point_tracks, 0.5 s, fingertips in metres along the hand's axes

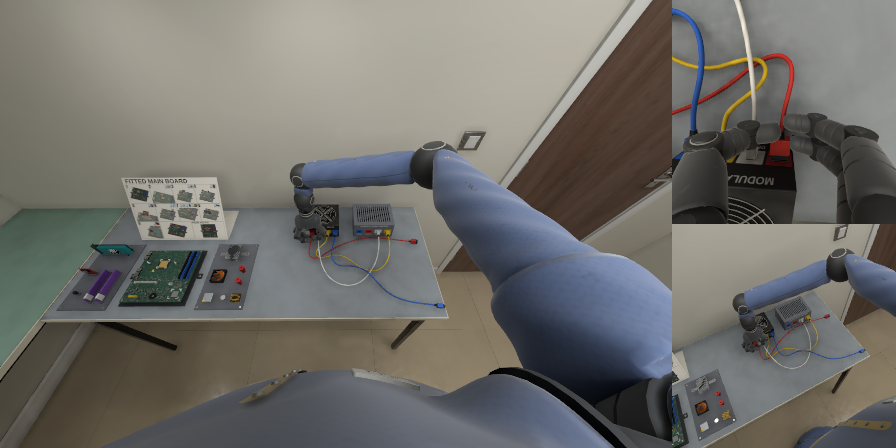R -119 72 1053, 1 64 77, -100 2 0, 6, tips 0 -15 159, 15 8 158, -15 17 162. Base. Camera 1698, 0 -63 -77
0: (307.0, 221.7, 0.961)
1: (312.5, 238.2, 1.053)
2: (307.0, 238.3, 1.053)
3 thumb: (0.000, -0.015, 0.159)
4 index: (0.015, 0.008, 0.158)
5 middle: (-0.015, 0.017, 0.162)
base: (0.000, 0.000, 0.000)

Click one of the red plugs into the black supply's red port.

0: (307.4, 220.1, 0.968)
1: (312.2, 236.0, 1.062)
2: (308.0, 236.1, 1.062)
3 thumb: (0.000, -0.007, 0.155)
4 index: (0.015, 0.005, 0.157)
5 middle: (-0.015, 0.005, 0.157)
